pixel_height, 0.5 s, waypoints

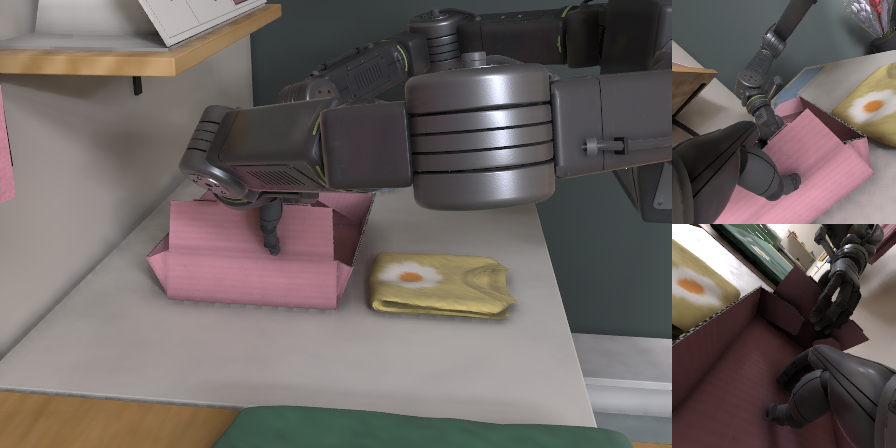R -66 413 966, -3 100 -6, -35 -6 -94, 26, tips 13 20 104, 18 59 105, 4 59 105, -11 59 102, -23 60 92. L -74 349 839, 4 97 25, -14 26 -96, 51, tips 15 -26 104, 17 -90 104, 3 -90 105, -11 -90 102, -23 -88 86. Base. Camera 429, 0 37 93, 100 1 0

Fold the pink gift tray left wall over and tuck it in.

R289250009499500500505t499495501r500500500l500500500 L266247084521498497493t500493498i500500500m500500500r500500500l500500500 B500500500
